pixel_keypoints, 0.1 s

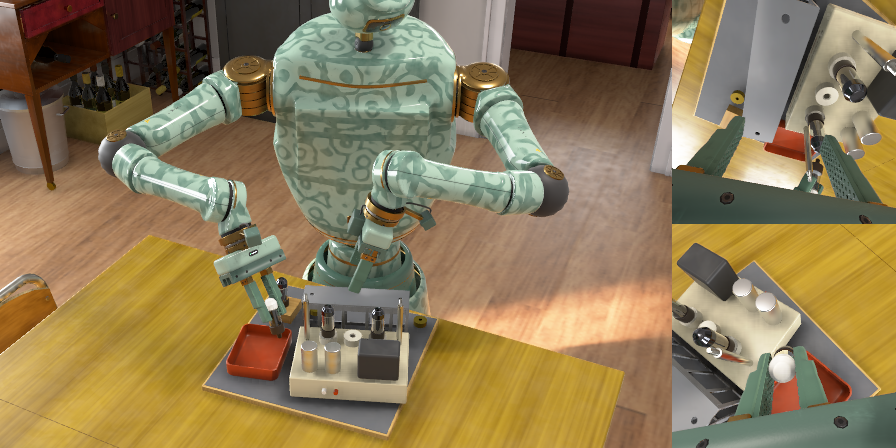R -110 151 1459, 40 91 3, -76 35 -55, 21. L 36 84 1501, -33 80 50, -4 51 -86, 76. Base. Camera 1042, 0 -85 -53

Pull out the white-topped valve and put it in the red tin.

R403558513435647509425654517 L541500521518602523521555521 B500500500
